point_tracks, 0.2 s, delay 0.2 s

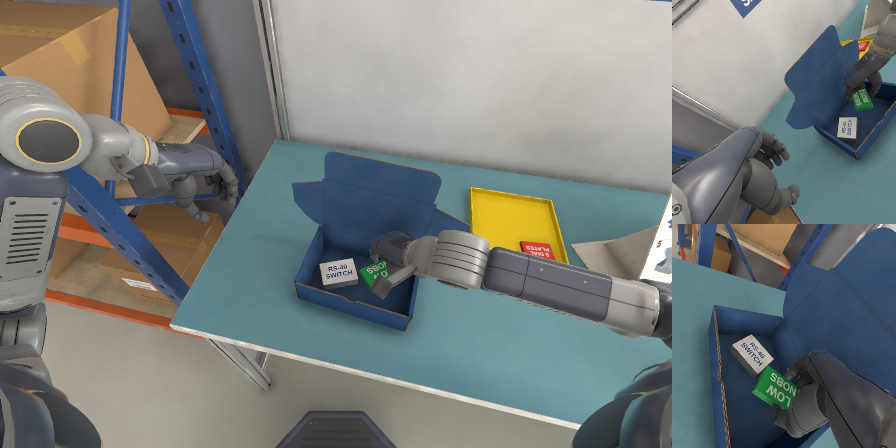R 101 102 621, 0 62 79, -45 -70 55, 21, tips 15 27 123, 14 82 126, 6 45 63, -10 43 56, -22 42 51. L -197 -29 487, 0 62 79, -57 64 -51, 36, tips 15 -21 124, 21 -73 125, 4 -72 125, -13 -73 121, -27 -74 109. Base. Head 0 52. Camera 1534, 0 -62 -79
0: (391.8, 238.6, 0.527)
1: (388.6, 279.7, 0.610)
2: (378.0, 264.1, 0.633)
3: (0.015, 0.027, 0.123)
4: (0.014, 0.082, 0.126)
5: (0.006, 0.045, 0.063)
6: (-0.010, 0.043, 0.056)
7: (-0.022, 0.042, 0.051)
10: (185.2, 144.7, 0.392)
11: (200.6, 216.2, 0.472)
12: (227.4, 195.0, 0.501)
13: (0.015, -0.021, 0.124)
14: (0.021, -0.073, 0.125)
15: (0.004, -0.072, 0.125)
16: (-0.013, -0.073, 0.121)
17: (-0.027, -0.074, 0.109)
base: (0.000, 0.000, 0.000)
head: (0.003, 0.903)

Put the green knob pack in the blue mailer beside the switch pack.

0: (387.9, 254.3, 0.569)
1: (383.6, 288.0, 0.656)
2: (377.3, 278.5, 0.670)
3: (0.016, 0.037, 0.121)
4: (0.015, 0.071, 0.125)
7: (-0.021, 0.041, 0.051)
10: (185.4, 144.6, 0.392)
11: (200.6, 216.2, 0.472)
12: (227.6, 194.9, 0.501)
17: (-0.028, -0.075, 0.109)
